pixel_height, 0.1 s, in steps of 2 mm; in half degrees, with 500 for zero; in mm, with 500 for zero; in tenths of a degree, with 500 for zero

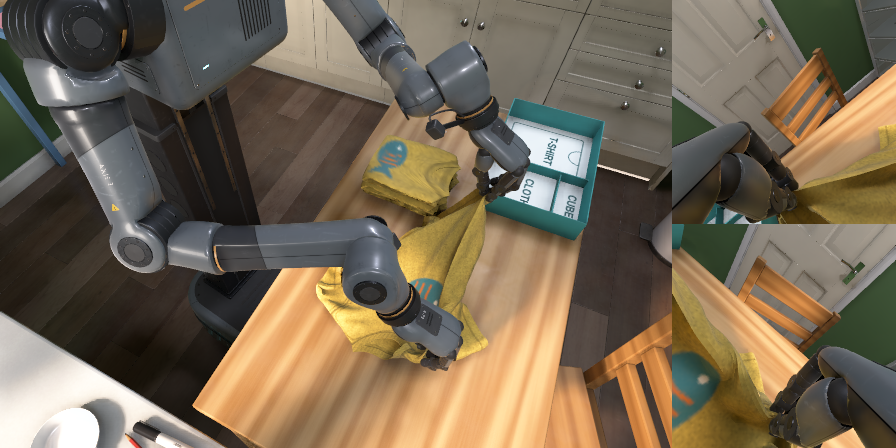R 147 676 255, 2 100 -1, 92 -2 -38, 0, tips 16 36 124, 24 52 125, 6 53 125, -13 48 121. L 264 558 489, 1 100 -1, -87 2 49, 0, tips 15 -40 124, 24 -51 125, 6 -52 125, -13 -47 120. Base. Camera 1541, -1 80 60, 100 1 0

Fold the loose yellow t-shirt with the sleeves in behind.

R433346449500499499500t504532485i498480491m500489495r500500500 L493187498499498499501t506468485i498519491m500510494r499500500 B500500500
